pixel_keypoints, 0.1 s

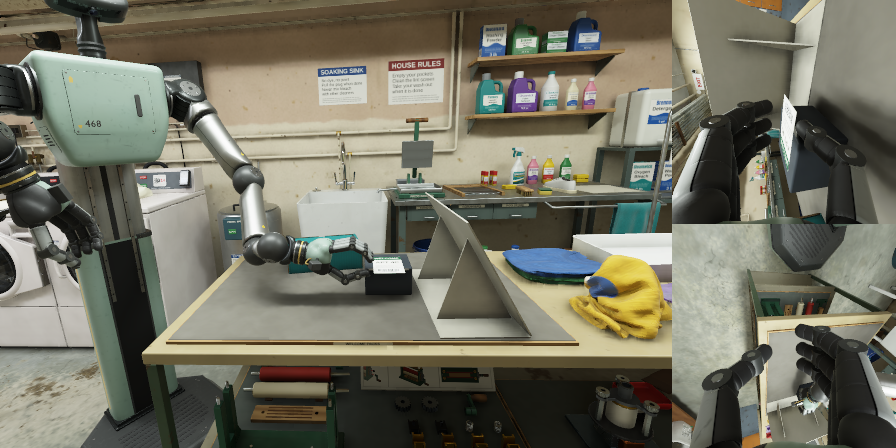R -495 57 644, 28 82 50, -14 -48 87, 27, tips 0 -23 145, 23 21 146, 0 22 147, -23 21 146. L 71 99 826, 98 17 -3, -16 95 25, 28, tips 0 23 145, 23 -22 146, 0 -22 146, -23 -22 146. Base. Camera 1222, -4 -97 -24

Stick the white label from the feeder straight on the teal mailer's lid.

R199463500236554496251531504t500500500i500500500m500500500r500500500 L490552502536576500539554503t500500500i500500500m500501500r500500500 B500500500
